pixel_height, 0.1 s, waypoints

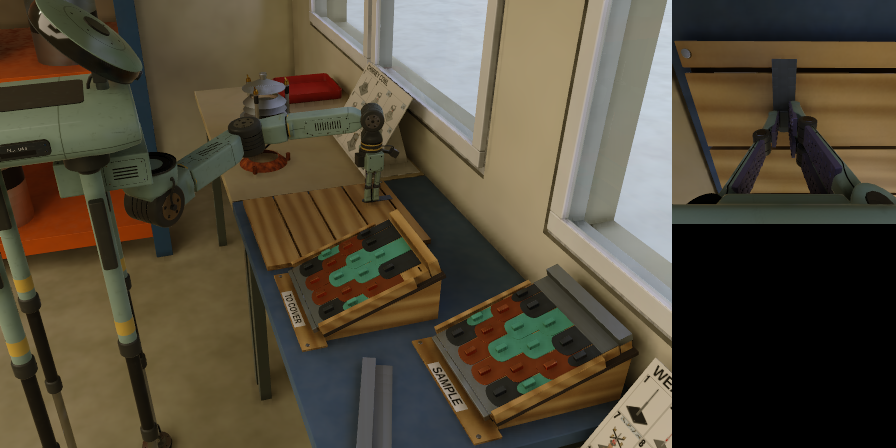R 101 919 1759, 0 100 0, 29 -1 -96, 11. Base. Camera 942, 0 50 86, 100 0 0

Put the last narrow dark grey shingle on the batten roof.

R370179070501500499489 B500500500
